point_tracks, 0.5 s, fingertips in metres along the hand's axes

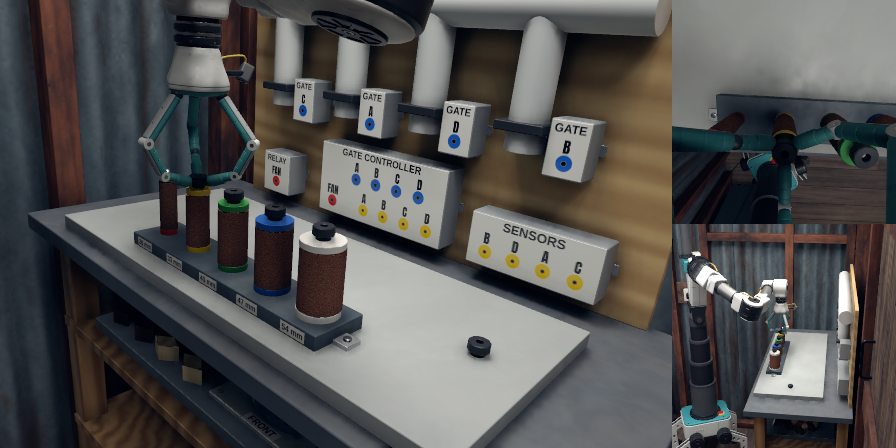R -193 -38 755, -8 94 33, 34 33 -88, 22, tips 0 -16 168, 15 8 168, -16 10 168. Base. Camera 1196, 7 -94 -32
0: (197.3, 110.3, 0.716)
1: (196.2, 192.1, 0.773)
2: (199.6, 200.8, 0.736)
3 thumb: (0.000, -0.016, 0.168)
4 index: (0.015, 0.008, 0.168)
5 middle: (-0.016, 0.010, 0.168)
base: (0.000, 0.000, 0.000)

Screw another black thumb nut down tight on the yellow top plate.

0: (196.8, 111.0, 0.715)
1: (205.6, 195.7, 0.763)
2: (189.5, 198.4, 0.746)
3 thumb: (0.000, -0.008, 0.163)
4 index: (0.005, 0.003, 0.162)
5 middle: (-0.004, 0.002, 0.162)
